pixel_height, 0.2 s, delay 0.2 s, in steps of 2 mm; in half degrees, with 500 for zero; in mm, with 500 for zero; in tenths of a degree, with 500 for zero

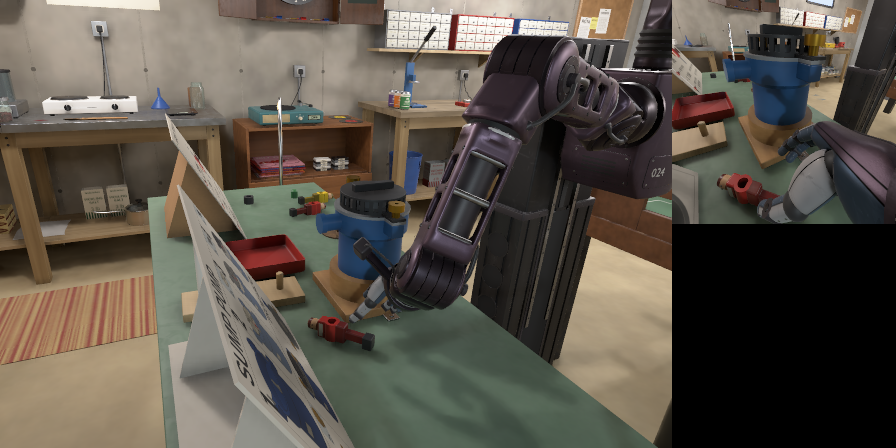R 53 368 580, -54 79 28, 45 0 89, 52, tips 12 7 105, 20 72 106, 6 72 106, -8 34 55, -18 33 50. Base. Camera 1245, 1 37 93, 100 -3 0

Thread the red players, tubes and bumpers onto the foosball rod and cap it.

R349321420500498500489t500506500i500494500m500492500r500500500l501500499 B500500500
